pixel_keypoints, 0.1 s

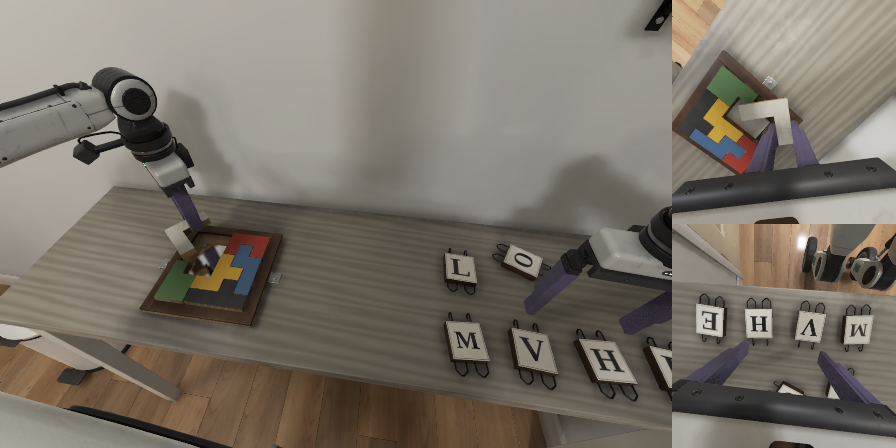R 381 141 449, 0 67 74, -97 -17 15, 128. L -299 -9 599, 0 67 74, -67 -55 50, 26. Base. Camera 1260, 0 -67 -74

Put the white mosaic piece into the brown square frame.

R801570500 L341426493364487493365504496 B500500500
